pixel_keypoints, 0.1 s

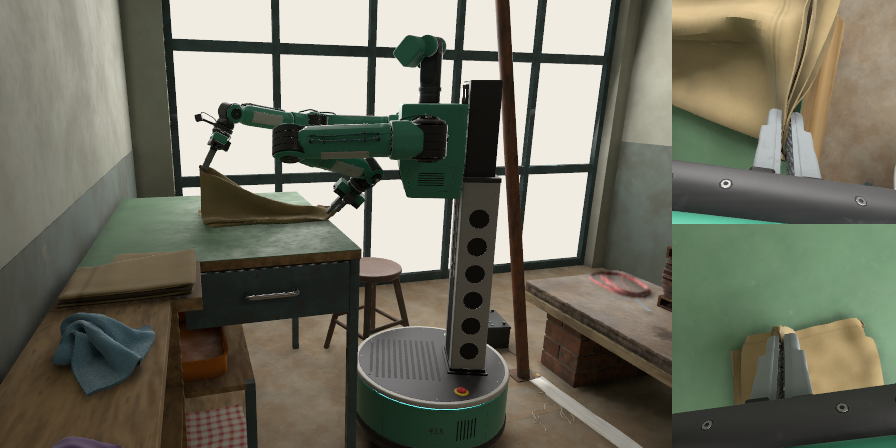R -457 -203 1730, -42 91 -3, -34 -13 93, 3. L -17 -44 1768, -66 66 35, 75 56 36, 6. Base. Camera 1225, 1 -97 -25

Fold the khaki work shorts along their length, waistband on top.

R383359486369406489368406483 L517446500496482499493478501 B500500500
